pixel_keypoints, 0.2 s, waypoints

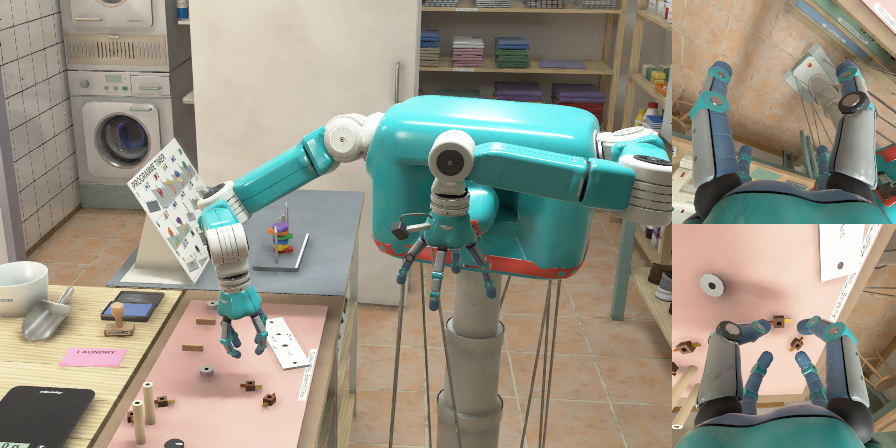R -171 234 1640, 14 92 36, 77 13 -63, 43, tips 0 -28 123, 28 0 123, 0 28 123, -28 0 123. L 175 97 1359, 0 93 36, -94 -13 33, 126, tips 0 73 123, 73 0 123, 0 -73 123, -73 0 123. Base. Camera 902, 0 -93 -35

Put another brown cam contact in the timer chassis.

R402616500403694499424704501i500500500m500500500r500500501 L612484500 B500500500
